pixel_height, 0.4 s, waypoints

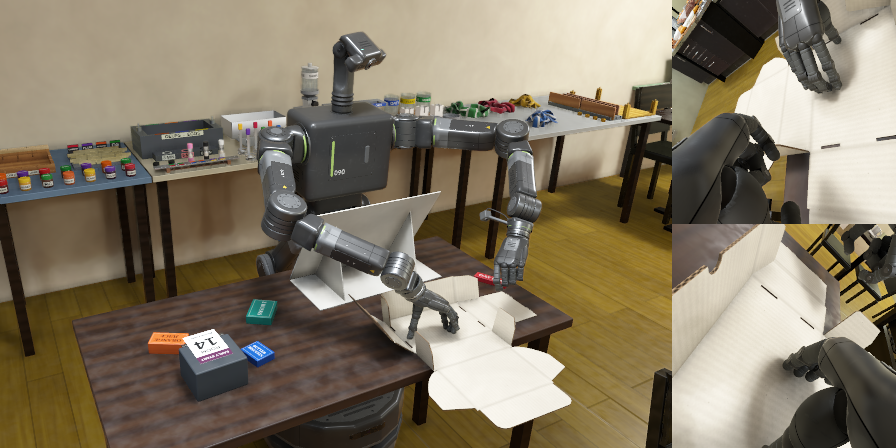R 262 869 1328, 4 100 -4, 92 -2 39, 94, tips 15 -9 124, 20 100 126, 4 100 125, -12 102 122, -28 101 104. L 467 791 1414, 9 99 -12, 55 5 83, 27, tips 16 -18 106, 16 -76 108, 7 -44 74, -10 -40 66, -22 -39 60. Base. Camera 885, 1 40 92, 100 -3 0

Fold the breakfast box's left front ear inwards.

R438328007500499502497t501503501i500501500m500501501r500500500l500500500 L502273089507480488499t500500500i499500500m500500500r500499501l500500500 B500500500
